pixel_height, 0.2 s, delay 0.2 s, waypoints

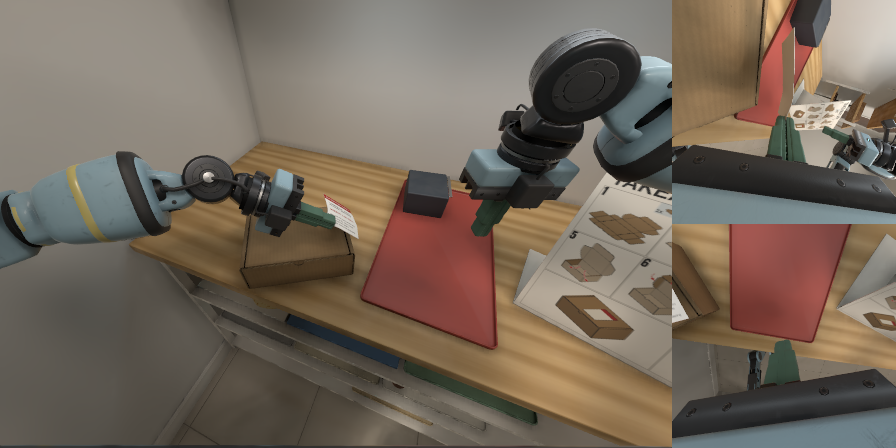R 228 275 269, -1 100 0, 100 1 1, 0. L -15 327 334, 87 49 8, 49 -87 5, 0. Base. Head 0 45. Camera 493, 0 71 71, 100 0 0

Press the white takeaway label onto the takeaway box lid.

R482226219500500501501 L328220168500499501499 B504536582 E498500
